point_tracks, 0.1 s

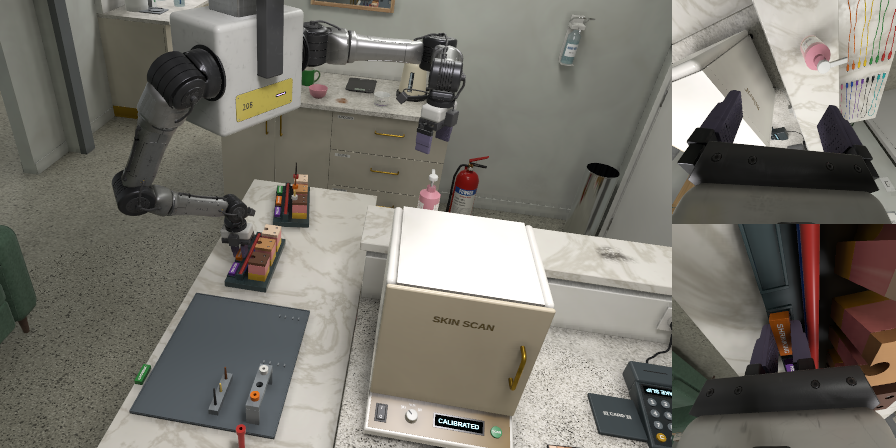R -318 92 1775, 3 81 58, 99 6 -14, 19. L 251 -214 1376, -7 83 56, 62 -41 68, 94. Base. Camera 1134, 7 -83 -56
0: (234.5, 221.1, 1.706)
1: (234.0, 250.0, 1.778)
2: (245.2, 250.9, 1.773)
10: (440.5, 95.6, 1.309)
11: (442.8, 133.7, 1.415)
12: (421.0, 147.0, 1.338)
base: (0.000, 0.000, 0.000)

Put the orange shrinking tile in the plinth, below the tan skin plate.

0: (238.1, 221.3, 1.710)
1: (235.7, 250.4, 1.779)
2: (244.6, 251.6, 1.776)
10: (440.4, 95.6, 1.309)
11: (442.7, 133.8, 1.415)
12: (420.9, 147.0, 1.338)
